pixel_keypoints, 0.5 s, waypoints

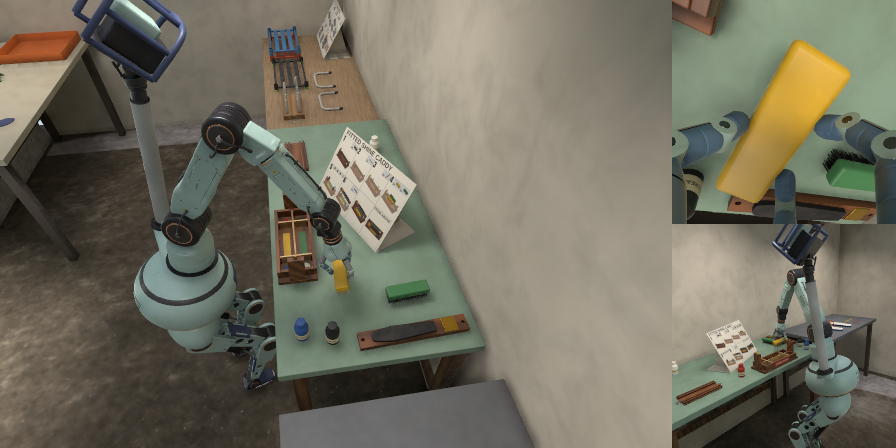R 22 147 1287, 21 69 69, 98 -20 -9, 56, tips 0 -38 147, 29 18 146, -29 18 146. Base. Camera 1139, -1 -69 -73

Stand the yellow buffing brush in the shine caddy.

R474486546479522546495515545t500509498i498494499m502494498 B500500500
